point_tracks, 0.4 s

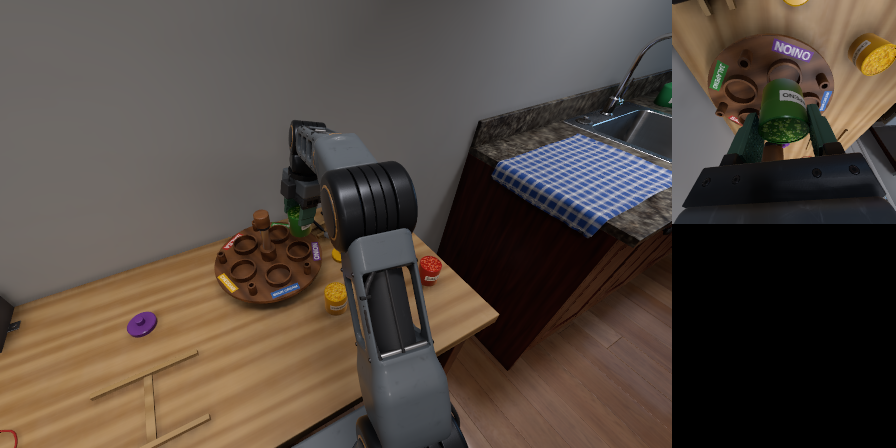R -90 -26 756, -16 82 54, 61 52 -60, 53. Base. Camera 660, 0 -75 -66
0: (303.1, 167.1, 0.691)
1: (289.9, 205.2, 0.778)
2: (306.3, 220.2, 0.734)
base: (0.000, 0.000, 0.000)

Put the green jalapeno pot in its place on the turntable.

0: (279.8, 169.0, 0.743)
1: (273.2, 202.3, 0.837)
2: (278.2, 216.9, 0.791)
